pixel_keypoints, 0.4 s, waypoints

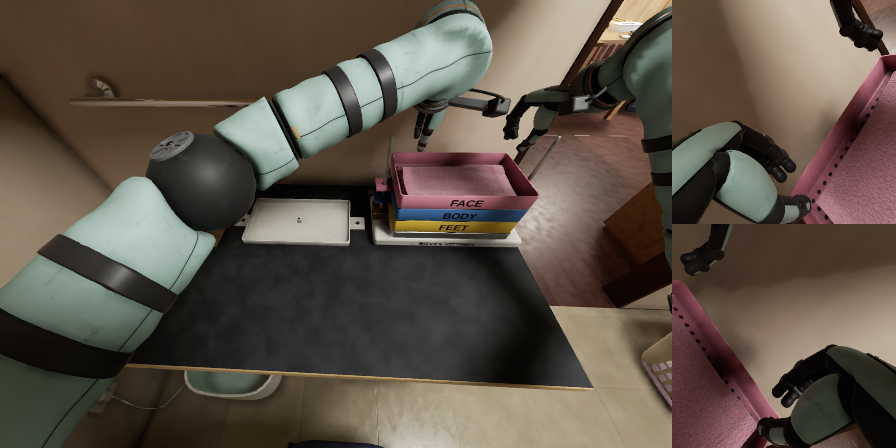R 335 -156 456, 3 57 82, -16 -81 57, 22, tips 13 22 105, 17 57 105, 3 56 105. L 161 -159 463, 2 57 82, -26 79 -55, 24, tips 13 -21 104, 18 -58 105, 3 -58 106. Base. Head 3 32. Camera 471, -2 -66 -75

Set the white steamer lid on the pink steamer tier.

R723268500685384497670362504t500500500i500501500m500500500 L605270499583384496585361503t500500500i500500500m500500500 B500500500 E500499
